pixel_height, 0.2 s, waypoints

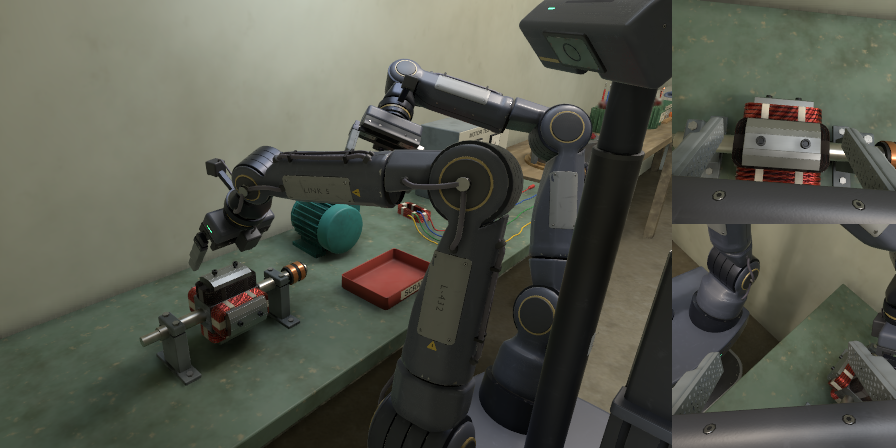R 78 269 820, -26 60 -76, -93 -37 2, 110. L -201 405 773, -42 80 43, 71 0 70, 104. Base. Camera 599, 0 41 91, 100 -1 0

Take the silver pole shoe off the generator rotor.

R378172330500500500500 L223258180500500501500 B500500500
